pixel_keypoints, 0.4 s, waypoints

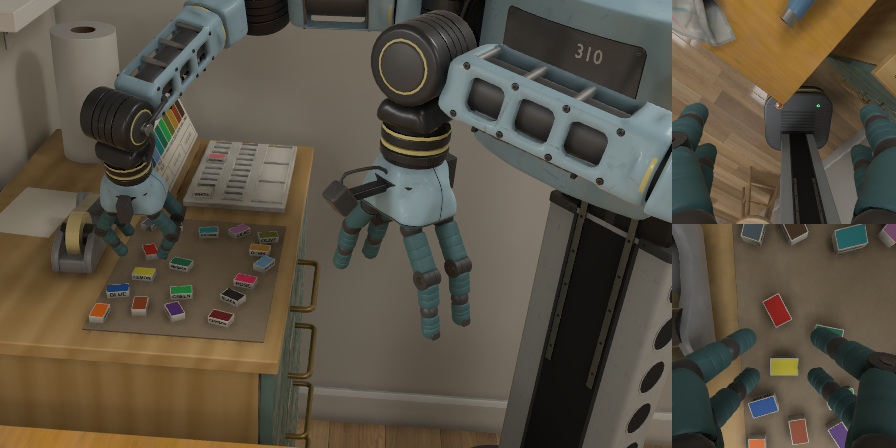R -269 22 1125, -3 67 74, 100 8 -3, 41, tips 19 -29 131, 19 28 131, -19 28 131, -19 -29 131. L 60 56 757, -6 87 49, -59 -43 68, 112, tips 19 66 131, 19 -66 131, -19 -66 131, -19 66 131. Base. Camera 1446, 6 -87 -49

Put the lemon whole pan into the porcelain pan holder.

R298461515290546514332551514t500500500i500500500m500500500r500500500 L574417500 B500500500
